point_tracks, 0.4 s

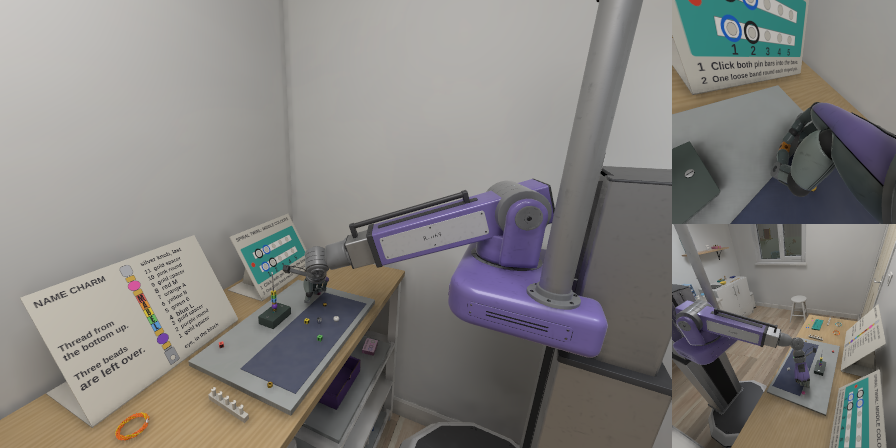R -94 256 1075, -17 93 31, 8 -30 95, 0, tips 17 35 104, 19 59 104, 7 34 80, -8 30 72, -17 32 65. Camera 1398, 0 -95 -30
0: (312.4, 266.9, 1.037)
1: (306.7, 300.0, 1.065)
2: (307.7, 296.9, 1.084)
3: (0.017, 0.035, 0.104)
4: (0.019, 0.059, 0.104)
5: (0.007, 0.034, 0.080)
6: (-0.008, 0.030, 0.072)
7: (-0.017, 0.032, 0.065)

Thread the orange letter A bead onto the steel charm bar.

0: (306.0, 251.0, 0.981)
1: (300.1, 286.3, 1.010)
2: (301.5, 283.2, 1.029)
3: (0.017, 0.036, 0.103)
4: (0.019, 0.056, 0.103)
6: (-0.008, 0.030, 0.071)
